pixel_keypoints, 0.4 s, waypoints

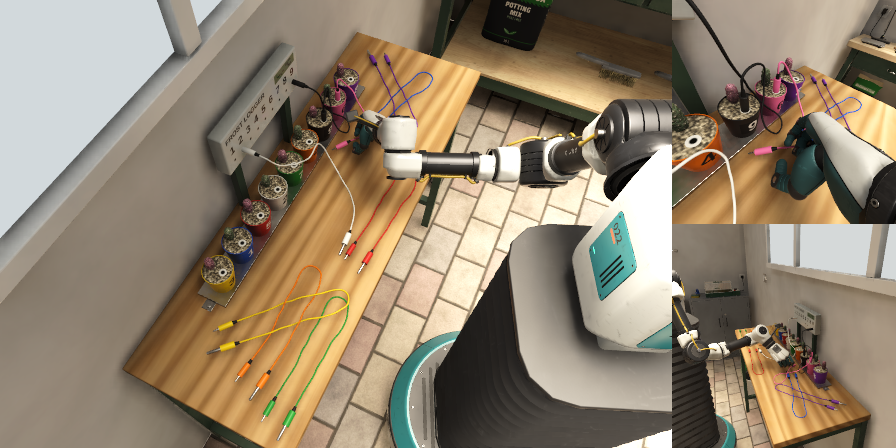R 48 -207 1317, -43 42 80, 10 -86 50, 11, tips 17 28 106, 18 65 108, 6 43 74, -10 40 66, -21 39 59. Base. Camera 1064, -1 -51 -86

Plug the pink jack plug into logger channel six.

R536312519518374507512358509t500500500i500500500m500500500r500501499l500500500 B500500500
